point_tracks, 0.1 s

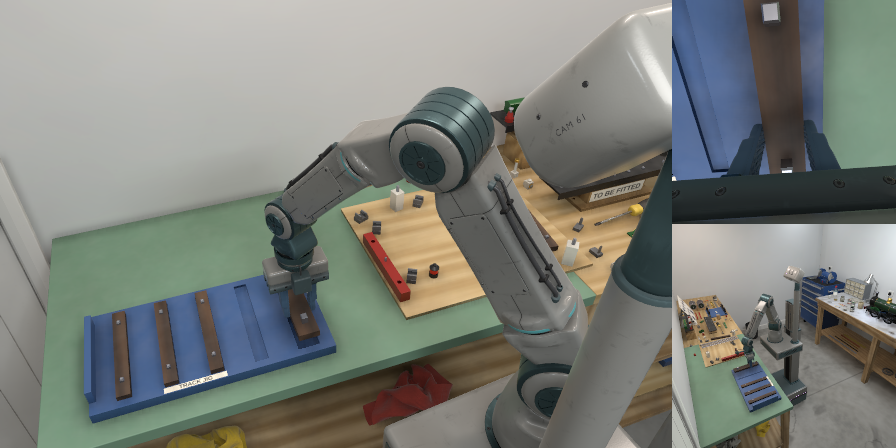R -71 157 1060, 1 78 63, 94 -22 26, 39. Camera 846, -1 -78 -63
0: (293.9, 258.8, 0.984)
1: (282.7, 309.3, 1.052)
2: (312.5, 301.2, 1.067)

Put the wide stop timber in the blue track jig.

0: (293.2, 260.9, 0.985)
1: (284.1, 310.3, 1.054)
2: (308.8, 303.8, 1.067)
